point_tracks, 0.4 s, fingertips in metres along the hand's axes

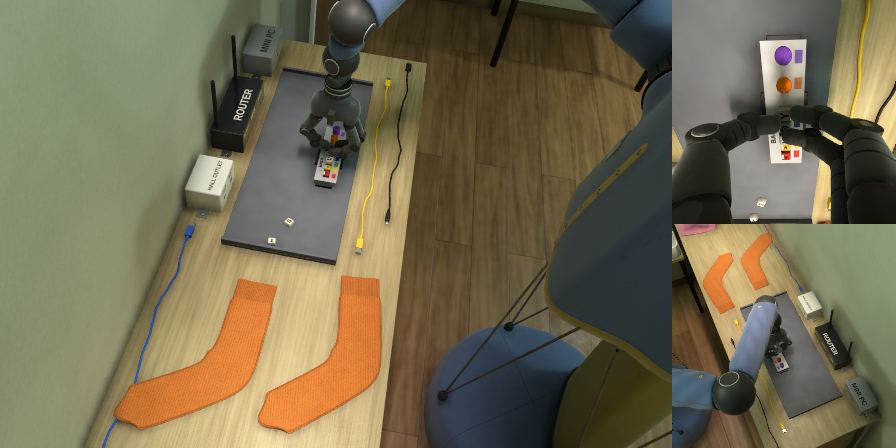R -12 -177 1483, -8 61 79, 97 24 -9, 4, tips 0 -15 159, 15 15 161, -15 8 159. Camera 1098, 8 -61 -79
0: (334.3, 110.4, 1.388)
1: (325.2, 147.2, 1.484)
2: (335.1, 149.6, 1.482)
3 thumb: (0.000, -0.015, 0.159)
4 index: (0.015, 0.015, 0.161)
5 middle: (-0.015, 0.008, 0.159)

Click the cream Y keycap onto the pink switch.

0: (333.4, 112.9, 1.395)
1: (325.3, 149.7, 1.490)
2: (333.4, 151.6, 1.488)
3 thumb: (0.000, -0.001, 0.151)
4 index: (0.015, 0.000, 0.151)
5 middle: (-0.015, 0.000, 0.154)
